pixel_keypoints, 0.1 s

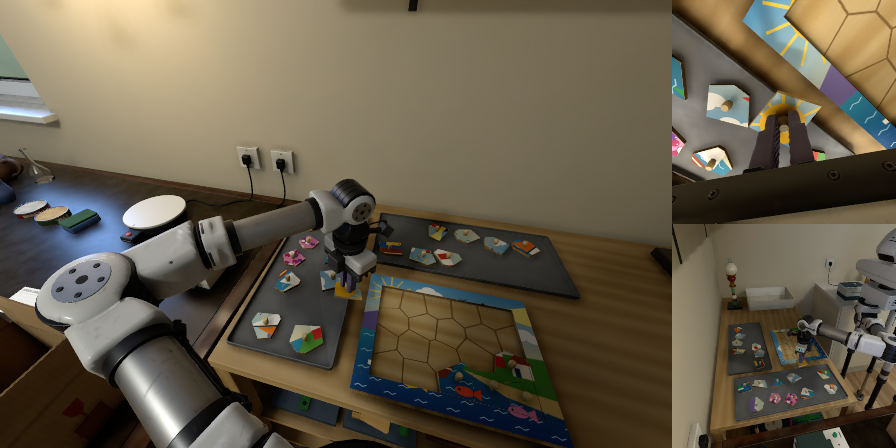R 27 136 608, 0 78 62, 63 49 -61, 11. Base. Camera 561, 0 -78 -62

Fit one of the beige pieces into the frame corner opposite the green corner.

R525528502521581498523591505 B500500500
